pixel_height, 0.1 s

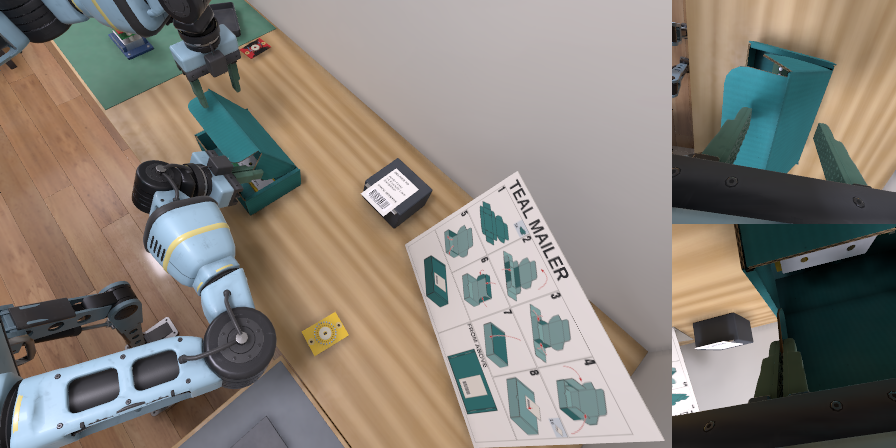R -143 634 435, 67 52 53, -62 -2 79, 2. L -219 553 577, 0 100 0, 78 0 63, 67. Base. Camera 769, 4 89 45, 100 -5 0

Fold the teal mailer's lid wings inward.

R256173131499501501498 L219092216500500500500 B500500500
